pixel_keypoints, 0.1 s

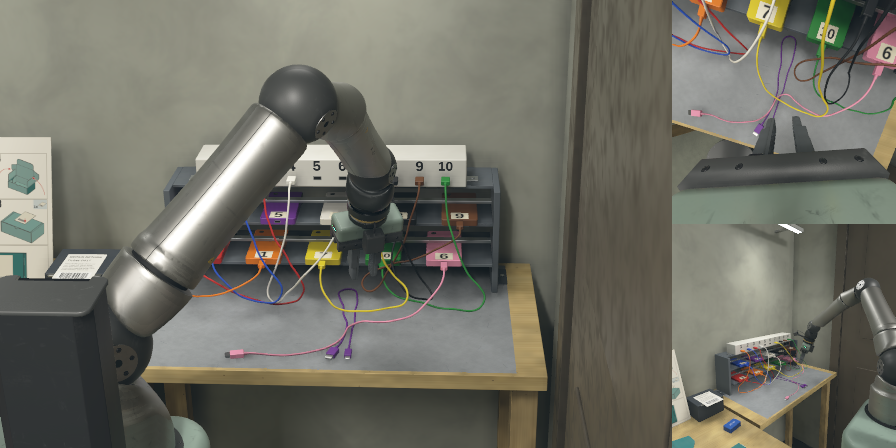R 46 77 1900, -4 75 66, 95 -17 25, 23. Camera 978, -3 -91 -40

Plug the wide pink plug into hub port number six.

R501505502483592496504580502
